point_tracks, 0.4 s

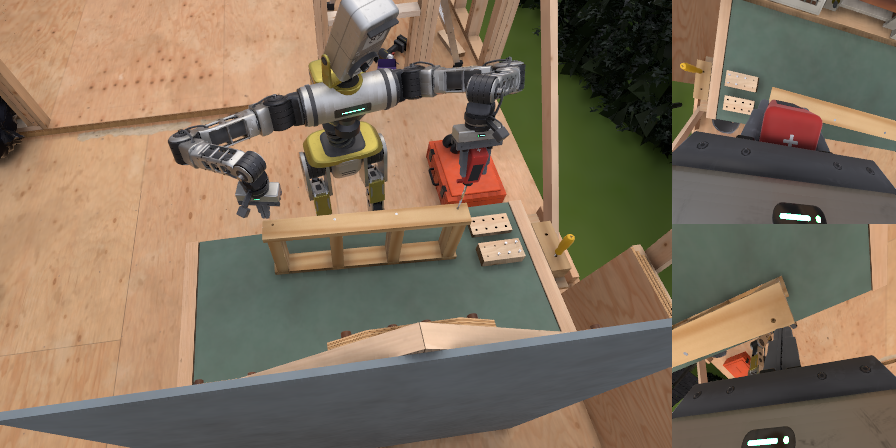R -199 -30 1220, 4 52 85, -100 -4 7, 0. L 349 -137 1096, 9 80 59, -99 13 -3, 42. Base. Camera 1317, -4 -52 -85
0: (256.3, 187.5, 1.118)
1: (268.0, 212.7, 1.220)
2: (261.0, 212.4, 1.221)
10: (477.4, 124.9, 1.025)
11: (460.3, 170.7, 1.095)
12: (484.2, 167.6, 1.097)
base: (0.000, 0.000, 0.000)

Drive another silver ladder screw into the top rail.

0: (256.2, 187.4, 1.118)
1: (268.8, 212.6, 1.220)
2: (260.1, 212.3, 1.221)
10: (476.9, 125.2, 1.027)
11: (464.0, 170.3, 1.097)
12: (479.4, 168.4, 1.098)
